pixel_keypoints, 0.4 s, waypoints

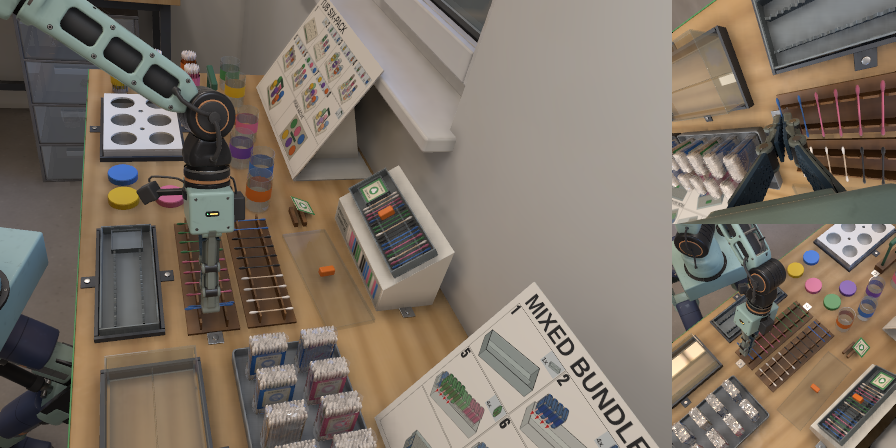R -191 114 842, -5 94 33, -33 -33 88, 0. Camera 701, 18 -76 -63

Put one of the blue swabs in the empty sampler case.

R324482510329602493328597489
